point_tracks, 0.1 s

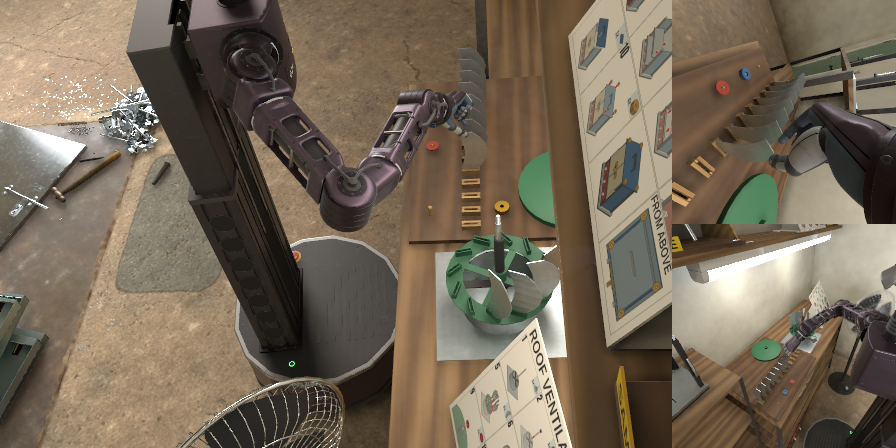R 264 -201 1654, 64 51 57, 9 -79 60, 9, tips 13 24 104, 13 55 105, 5 36 62, -8 34 55, -17 33 50. Base. Camera 1356, -18 -61 -77
0: (429.3, 90.9, 1.586)
1: (462.7, 131.1, 1.646)
2: (462.7, 120.9, 1.663)
3: (0.013, 0.024, 0.104)
4: (0.013, 0.055, 0.105)
5: (0.005, 0.036, 0.062)
6: (-0.008, 0.034, 0.055)
7: (-0.017, 0.033, 0.050)
base: (0.000, 0.000, 0.000)

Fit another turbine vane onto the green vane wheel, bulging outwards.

0: (430.9, 98.0, 1.599)
1: (464.0, 136.6, 1.661)
2: (463.9, 128.6, 1.674)
3: (0.013, 0.028, 0.104)
4: (0.013, 0.050, 0.105)
